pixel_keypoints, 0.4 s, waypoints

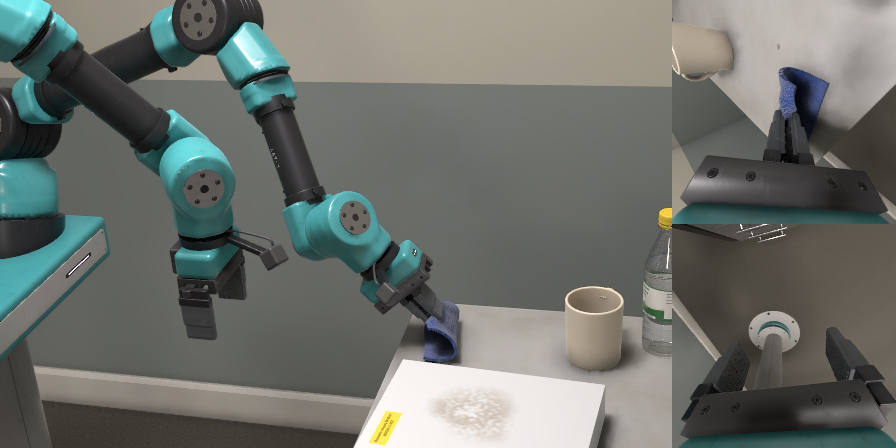R -156 112 1471, 8 90 43, -29 43 -85, 94. L 141 128 1652, 71 68 20, -69 59 42, 4. Camera 1643, -8 -90 -43

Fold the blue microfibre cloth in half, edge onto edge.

R369503500 L523561508579639508588626509
